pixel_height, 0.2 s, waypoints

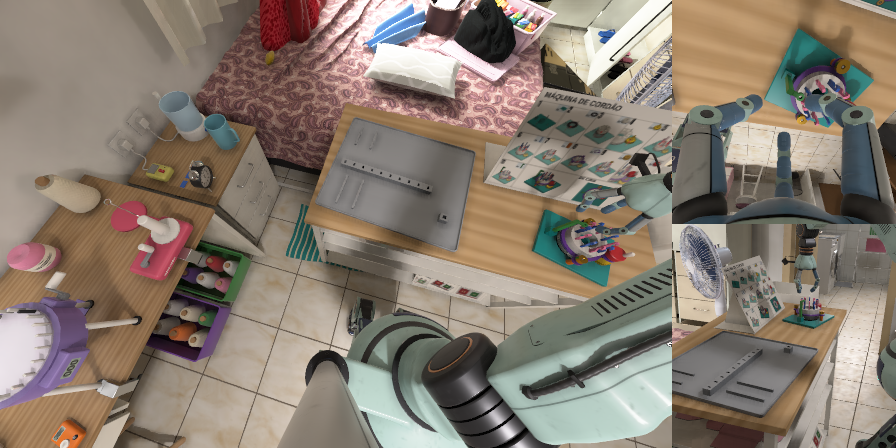R 679 533 231, 2 100 0, 83 -1 -55, 55, tips 0 -36 147, 31 18 147, -30 18 147. Base. Camera 704, 0 93 36, 100 0 0

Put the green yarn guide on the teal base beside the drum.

R599218193500500502505t500498500i502501500m498501500 B500500500
